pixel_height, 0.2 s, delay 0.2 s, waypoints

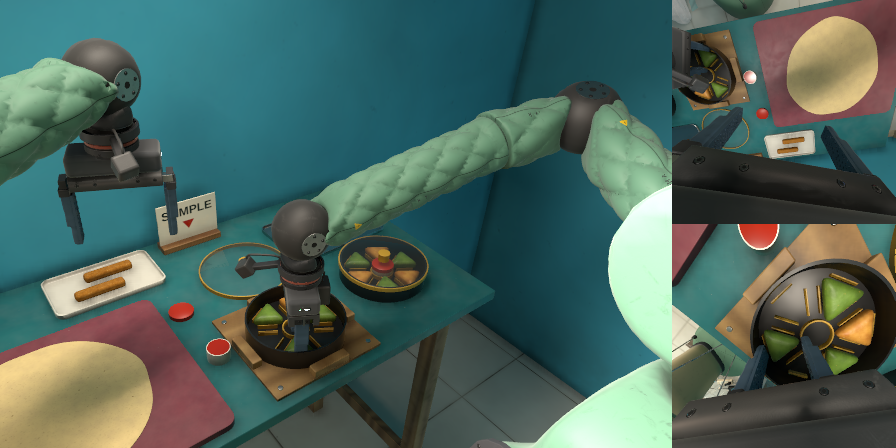R -23 641 668, 0 100 0, -16 0 99, 47. L -261 422 633, 0 100 0, -96 0 -27, 110. Camera 682, 3 53 85, 100 -6 0

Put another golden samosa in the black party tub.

R300301081500501500500 L125228260500500500500
